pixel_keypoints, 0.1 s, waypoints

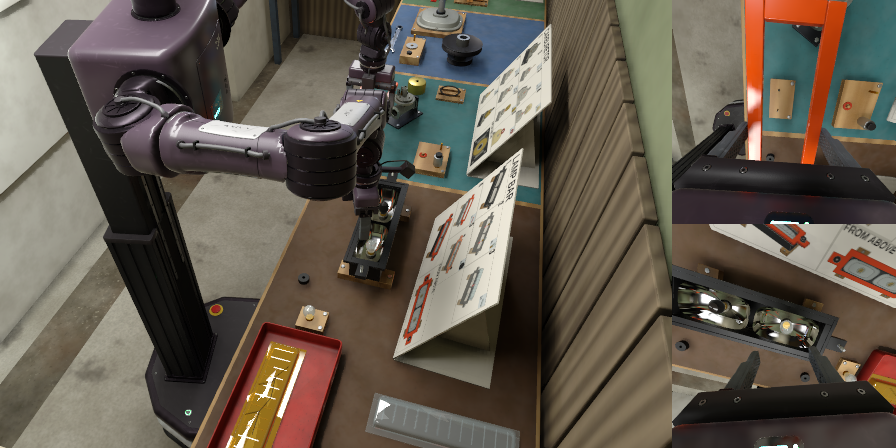R 56 -6 1142, 0 70 71, 11 71 -70, 70. L 91 -312 1405, 0 70 72, 96 20 -19, 97. Base. Camera 950, 0 -70 -72

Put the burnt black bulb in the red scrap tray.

R542398548541440543537480546 L535264499552330501513320499 B500500500
